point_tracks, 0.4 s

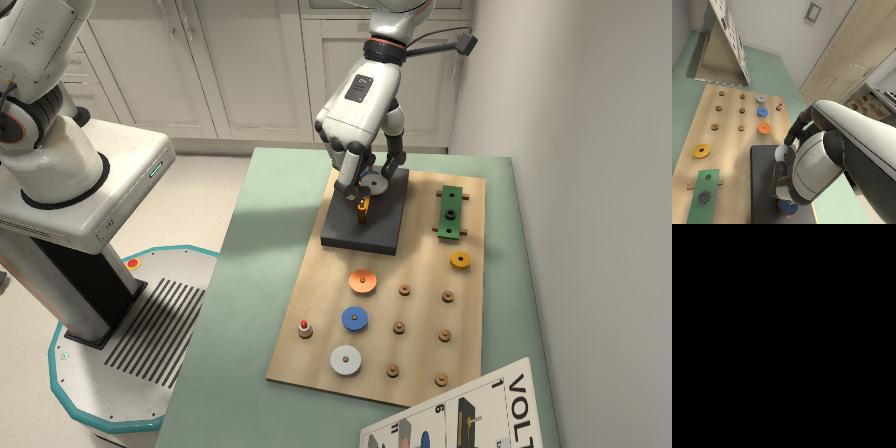R 65 -59 768, 18 72 67, -68 58 -45, 20, tips 24 38 155, 24 95 156, 9 64 92, -14 60 82, -30 59 74. Camera 670, -5 -64 -77
0: (365.1, 122.7, 0.688)
1: (382.7, 179.8, 0.777)
2: (367.1, 193.2, 0.759)
3: (0.024, 0.038, 0.155)
4: (0.024, 0.095, 0.156)
5: (0.009, 0.064, 0.092)
6: (-0.014, 0.060, 0.082)
7: (-0.030, 0.059, 0.074)

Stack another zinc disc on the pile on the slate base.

0: (361.3, 96.7, 0.736)
1: (375.4, 155.1, 0.823)
2: (366.5, 162.5, 0.812)
3: (0.024, 0.042, 0.154)
4: (0.025, 0.092, 0.155)
